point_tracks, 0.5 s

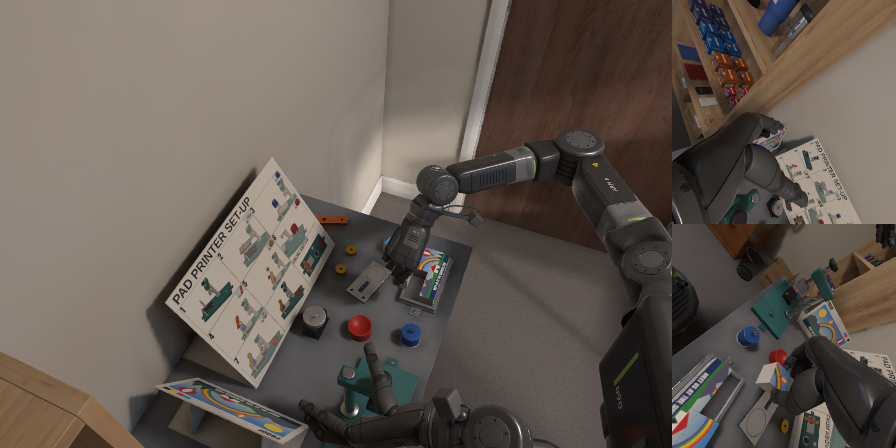R 141 109 1176, -22 54 81, -35 73 -58, 16, tips 15 24 124, 15 67 125, 7 44 63, -10 42 56, -22 41 51. L 4 216 733, -52 -48 71, 75 -66 10, 96, tips 15 12 123, 21 -106 124, 4 -106 125, -13 -107 122, -28 -104 102. Base. Camera 1903, -3 -63 -77
0: (416.9, 244.3, 1.079)
1: (400.7, 265.4, 1.187)
2: (396.1, 278.2, 1.166)
3: (0.015, 0.024, 0.124)
4: (0.015, 0.067, 0.125)
5: (0.007, 0.044, 0.063)
6: (-0.010, 0.042, 0.056)
7: (-0.022, 0.041, 0.051)
10: (389.1, 445.9, 0.648)
11: (369.1, 350.1, 0.739)
12: (306.9, 407.6, 0.727)
13: (0.015, 0.012, 0.123)
14: (0.021, -0.106, 0.124)
15: (0.004, -0.106, 0.125)
16: (-0.013, -0.107, 0.122)
17: (-0.028, -0.104, 0.102)
base: (0.000, 0.000, 0.000)

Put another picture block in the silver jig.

0: (430.4, 247.5, 1.122)
1: (413.4, 269.8, 1.227)
2: (410.5, 276.9, 1.215)
3: (0.019, 0.062, 0.108)
4: (0.022, 0.030, 0.108)
6: (-0.011, 0.042, 0.056)
7: (-0.021, 0.041, 0.051)
10: (389.1, 446.2, 0.648)
11: (369.0, 350.3, 0.739)
12: (306.9, 407.9, 0.727)
